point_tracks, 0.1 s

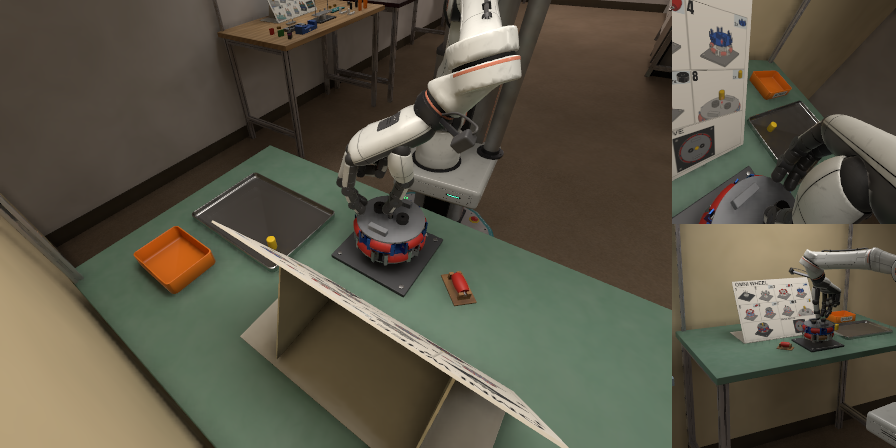R 75 -39 628, 5 70 71, -97 -14 21, 31, tips 22 41 176, 34 93 178, 9 93 178, -14 57 93, -30 55 84. Camera 555, -5 -71 -71
0: (376.3, 149.7, 0.543)
1: (386.7, 204.7, 0.623)
2: (360.9, 201.4, 0.634)
3: (0.022, 0.041, 0.176)
4: (0.034, 0.093, 0.178)
5: (0.009, 0.093, 0.178)
6: (-0.014, 0.057, 0.093)
7: (-0.030, 0.055, 0.084)

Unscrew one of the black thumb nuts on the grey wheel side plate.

0: (378.4, 148.2, 0.544)
1: (389.1, 203.3, 0.623)
2: (362.7, 200.1, 0.634)
3: (0.022, 0.040, 0.176)
7: (-0.030, 0.056, 0.084)
